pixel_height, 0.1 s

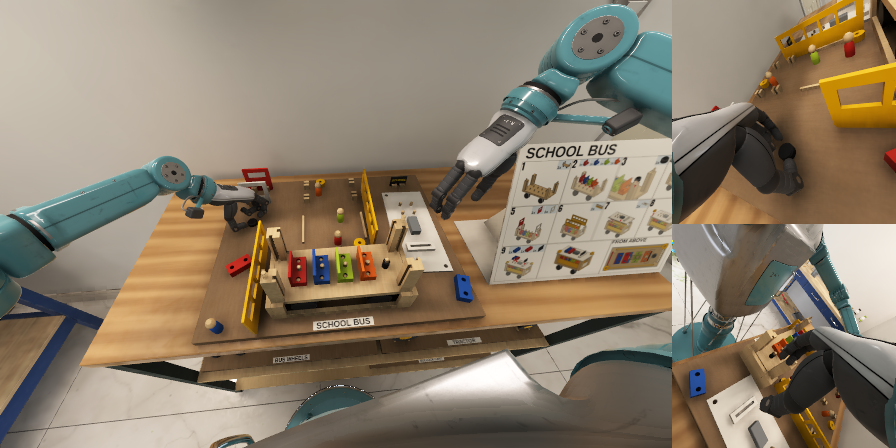R 214 270 276, 0 100 -1, -89 -1 -45, 65, tips 15 7 124, 24 87 125, 7 87 125. L -225 463 392, 12 99 -12, -69 0 -73, 21, tips 16 -22 107, 17 -72 108, 6 -44 74. Base. Head -16 50. Camera 484, 0 77 64, 100 0 0

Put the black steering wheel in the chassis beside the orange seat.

R460201214500500500501t500500500i500500500m500500500 L253224014500500500501t500500500i500500500m500500500 B500500500 E501500
